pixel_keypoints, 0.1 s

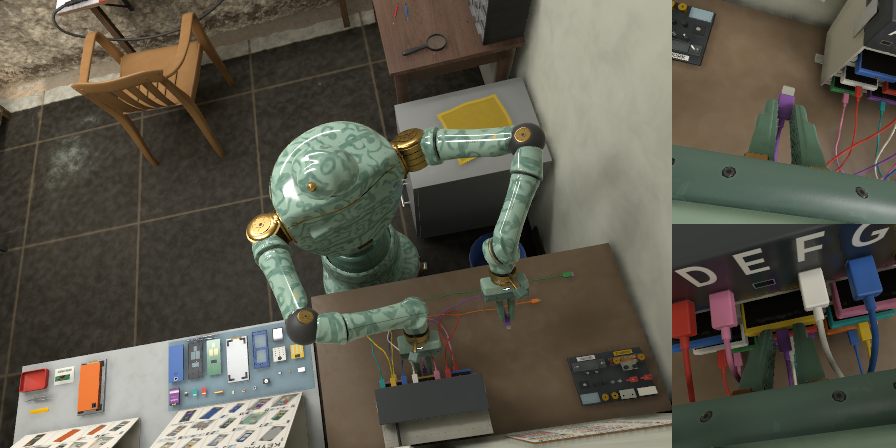R 249 413 1357, 23 86 45, -97 20 12, 19. L 459 247 1297, 22 87 44, -98 19 12, 14. Base. Camera 1577, -18 -37 -91

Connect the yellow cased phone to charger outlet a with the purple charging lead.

R580667500596714499579718500 L665580500665636499672634500 B500500500
